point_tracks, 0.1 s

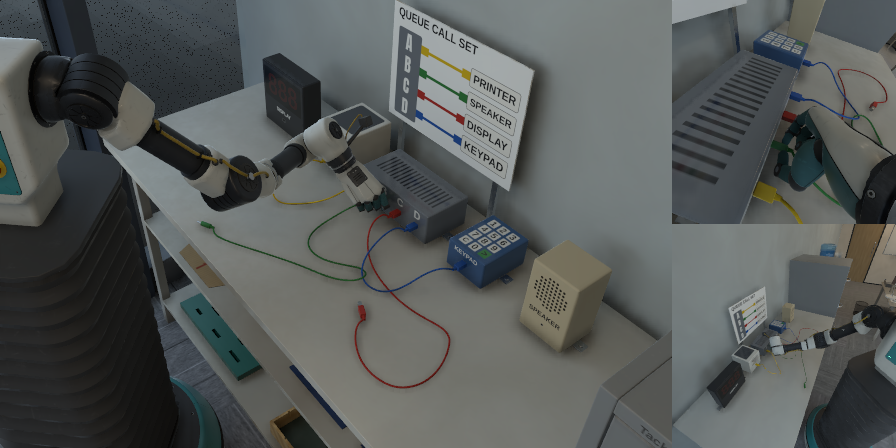R 101 -46 1720, 29 53 80, 57 57 -59, 4, tips 16 32 106, 18 57 109, 7 45 63, -10 43 56, -22 42 51. Base. Camera 1119, 0 -76 -65
0: (364.0, 174.9, 1.625)
1: (373.6, 201.3, 1.727)
2: (379.5, 206.7, 1.714)
3: (0.016, 0.032, 0.106)
4: (0.018, 0.057, 0.109)
5: (0.007, 0.045, 0.063)
6: (-0.010, 0.043, 0.056)
7: (-0.022, 0.042, 0.051)
base: (0.000, 0.000, 0.000)

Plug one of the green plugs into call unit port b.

0: (363.6, 175.1, 1.624)
1: (371.8, 200.0, 1.730)
2: (380.6, 208.2, 1.709)
3: (0.017, 0.025, 0.106)
4: (0.017, 0.069, 0.108)
5: (0.007, 0.043, 0.069)
6: (-0.010, 0.042, 0.059)
7: (-0.021, 0.040, 0.054)
